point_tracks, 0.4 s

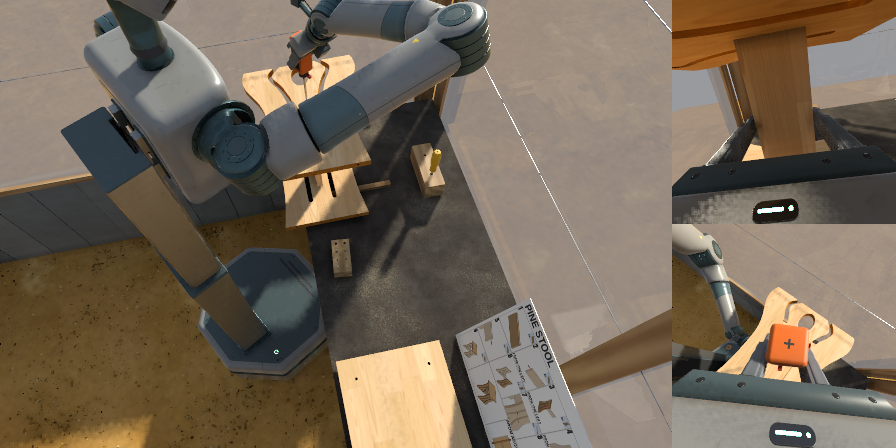R -103 -456 1235, -35 4 94, 75 -59 31, 42. L -80 -253 1532, 98 -20 5, 20 86 -47, 100. Base. Camera 2099, -5 -48 -88
0: (310.7, 40.5, 1.122)
1: (289.1, 64.3, 1.225)
2: (306.3, 53.7, 1.244)
10: (277.6, 156.3, 1.526)
11: (314.9, 163.5, 1.504)
12: (308.9, 136.2, 1.560)
base: (0.000, 0.000, 0.000)

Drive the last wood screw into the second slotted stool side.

0: (310.2, 40.7, 1.131)
1: (290.5, 63.1, 1.236)
2: (304.9, 54.3, 1.251)
10: (277.4, 156.1, 1.526)
11: (314.5, 162.2, 1.507)
12: (308.9, 136.6, 1.555)
